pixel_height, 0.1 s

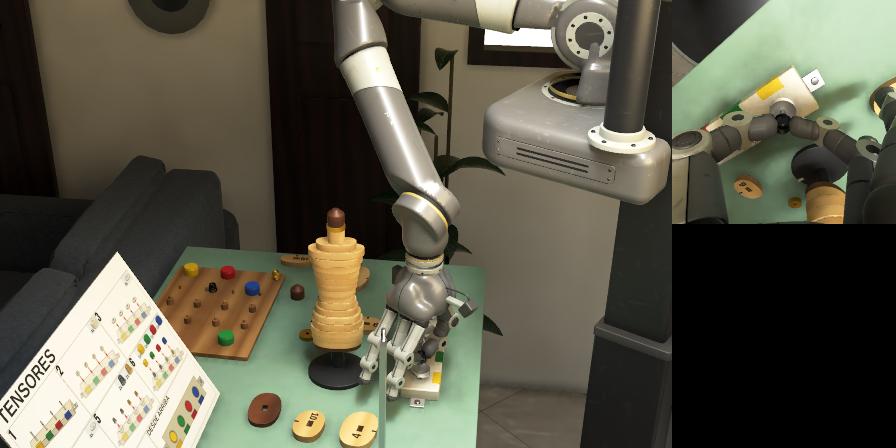R 131 921 1315, 0 100 0, -74 0 -68, 10, tips 0 -18 158, 30 100 173, 0 15 160, -30 101 174. Base. Camera 981, -1 45 89, 100 1 0

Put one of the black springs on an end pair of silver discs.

R420360054500500500490t500502499i500500500m500496498r500500500 B500500500
